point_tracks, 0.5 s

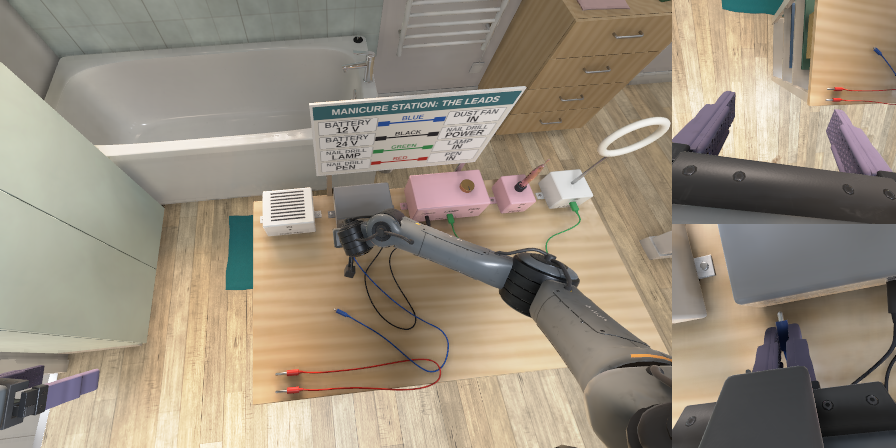R 37 33 901, -4 0 100, 99 -9 4, 11. L -410 230 457, 21 17 96, 98 -4 -20, 94. Base. Head -19 66. Camera 1727, 0 -41 -91
0: (351.5, 235.9, 0.781)
1: (342.4, 234.7, 0.900)
2: (352.9, 233.7, 0.902)
10: (-57.0, 412.9, 0.342)
11: (90.2, 380.8, 0.446)
12: (28.9, 375.9, 0.469)
base: (0.000, 0.000, 0.000)
head: (-0.334, 1.151)

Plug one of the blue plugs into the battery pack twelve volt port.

0: (351.0, 234.0, 0.783)
1: (343.8, 232.9, 0.903)
2: (350.6, 232.2, 0.904)
10: (-57.2, 413.0, 0.342)
11: (90.1, 380.9, 0.446)
12: (28.9, 375.9, 0.469)
